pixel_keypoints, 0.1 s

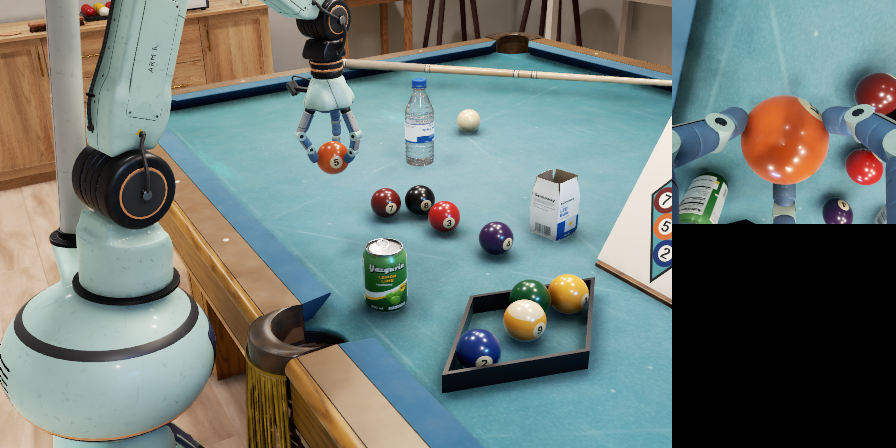R -7 -137 1419, 6 90 43, 93 -20 30, 57, tips 0 -36 146, 32 19 147, -31 18 146. Base. Camera 664, -6 -90 -42

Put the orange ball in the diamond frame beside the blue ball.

R505309468494408471525398468t500519494i476484491m523487491 B500500500
